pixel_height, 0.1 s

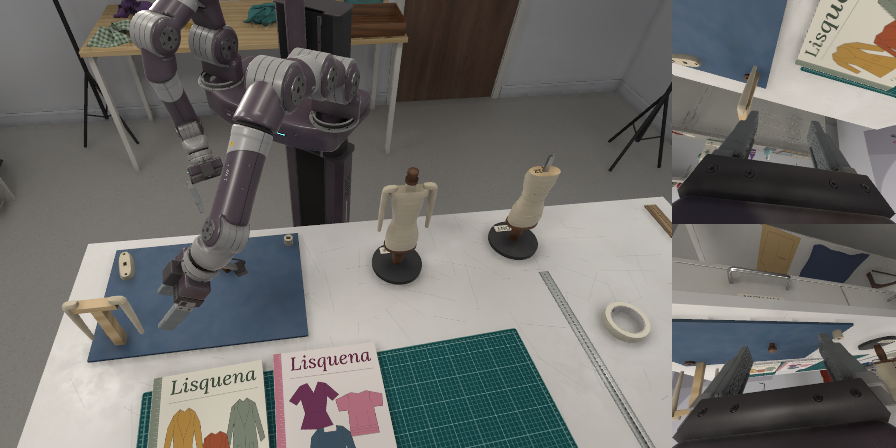R -332 881 900, 33 74 -59, 87 0 49, 92. L -319 726 455, -61 77 -17, 28 1 -96, 69. Base. Camera 975, 1 73 68, 100 -1 0

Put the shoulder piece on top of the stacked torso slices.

R218202093500500500500 L167305249500500500500 B522458474
